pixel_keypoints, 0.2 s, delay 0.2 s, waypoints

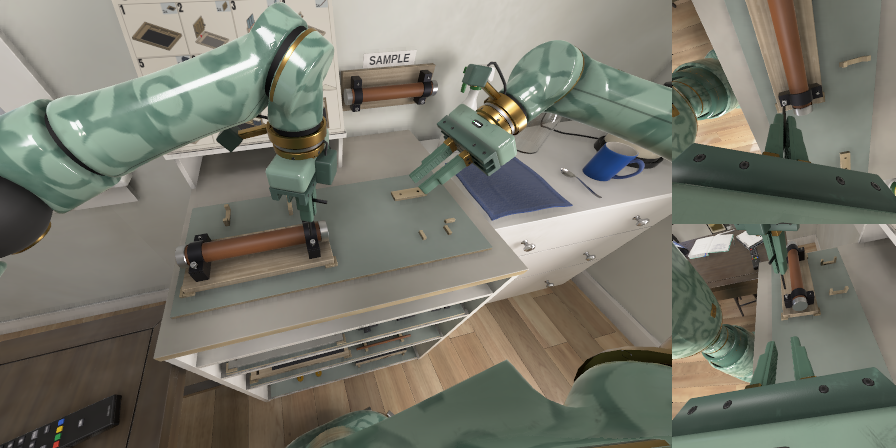R 146 -74 408, -71 61 35, -33 -72 61, 20. L -46 -21 396, 0 64 77, 25 -75 62, 4. Base. Head -20 49. Camera 445, 0 -65 -76

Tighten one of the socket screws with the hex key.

R650353499592445500579423500 L463386504474475500470488508 B500500500
